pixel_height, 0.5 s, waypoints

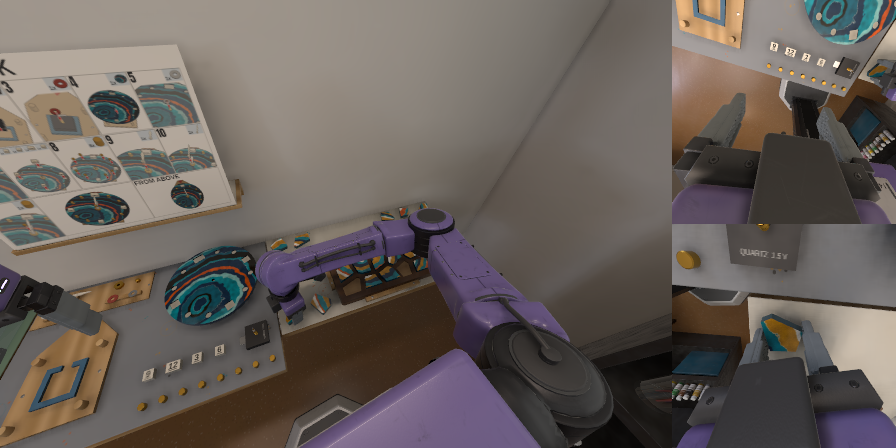R -119 614 251, 0 100 0, -58 0 81, 45. L -388 319 92, 0 100 0, 90 0 43, 94. Base. Camera 631, 0 72 69, 100 0 0

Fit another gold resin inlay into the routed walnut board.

R291308032501500500491 L041339312 B500500500
